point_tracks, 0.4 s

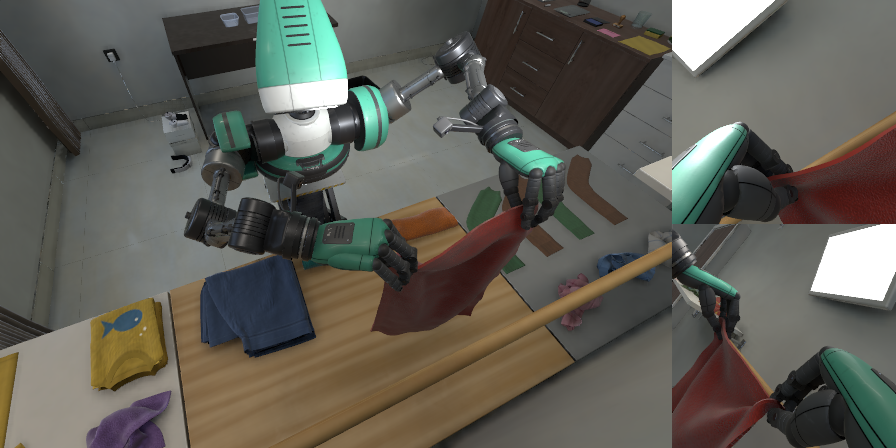R 98 59 467, 69 52 50, 70 -33 -63, 1, tips 18 39 124, 23 57 127, 5 53 126, -12 47 121, -28 49 110. L 311 -7 516, 14 97 19, -27 -15 95, 0, tips 15 -40 125, 21 -51 126, 3 -48 126, -12 -47 122, -28 -49 109. Base. Camera 1738, 1 -61 -80
0: (346.2, 220.1, 0.408)
1: (395.1, 264.6, 0.474)
2: (406.8, 261.1, 0.461)
3: (0.018, 0.039, 0.124)
4: (0.023, 0.057, 0.127)
5: (0.005, 0.053, 0.126)
6: (-0.012, 0.047, 0.121)
7: (-0.028, 0.049, 0.110)
10: (523.6, 144.1, 0.493)
11: (520.4, 218.2, 0.526)
12: (530.7, 219.8, 0.506)
13: (0.015, -0.040, 0.125)
14: (0.021, -0.051, 0.126)
15: (0.003, -0.048, 0.126)
16: (-0.012, -0.047, 0.122)
17: (-0.028, -0.049, 0.109)
base: (0.000, 0.000, 0.000)

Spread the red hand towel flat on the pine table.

0: (346.2, 220.0, 0.408)
1: (395.3, 264.4, 0.474)
2: (406.5, 261.0, 0.461)
3: (0.020, 0.073, 0.106)
4: (0.019, 0.031, 0.116)
5: (0.005, 0.042, 0.120)
10: (523.6, 144.0, 0.493)
11: (520.3, 218.1, 0.525)
12: (530.7, 219.7, 0.506)
13: (0.020, -0.076, 0.106)
14: (0.019, -0.030, 0.116)
15: (0.005, -0.037, 0.120)
